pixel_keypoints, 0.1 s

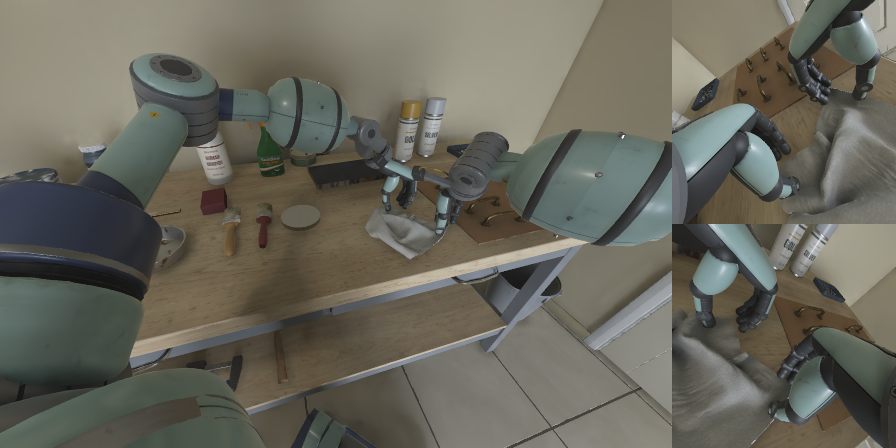R 241 -2 550, 1 79 61, 40 -56 72, 31, tips 15 23 125, 21 69 126, 4 70 125, -12 70 122. L 159 -51 624, 1 81 59, -94 21 -27, 31, tips 15 -24 124, 21 -70 126, 4 -69 125, -12 -71 122. Camera 364, -1 -79 -61

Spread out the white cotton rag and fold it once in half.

R616434515599514509601492517t500500500m500500500r500500500 L565409515550477514566471513t500499500i500500500m500500500r500500500
